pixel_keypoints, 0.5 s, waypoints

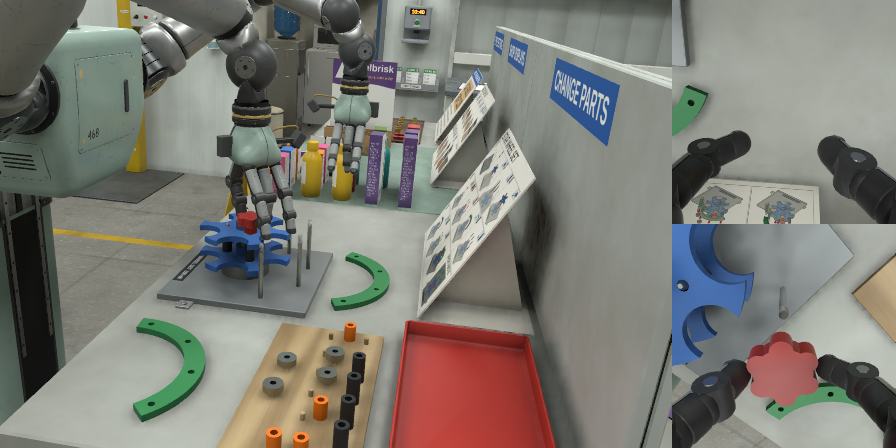R -137 -17 996, -5 94 33, 63 29 -72, 39, tips 0 -30 145, 23 79 144, 0 27 147, -23 79 145. L 29 -134 1329, -6 94 33, 16 -31 94, 41, tips 0 30 145, 23 -102 129, 0 -28 146, -23 -100 131. Base. Camera 495, 6 -94 -34

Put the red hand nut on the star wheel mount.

R411339591400438574422444603t500505499i500499500m500490498r500500500 L516323501514402503510412498t500500500i500501500m500500500r500497497 B500500500
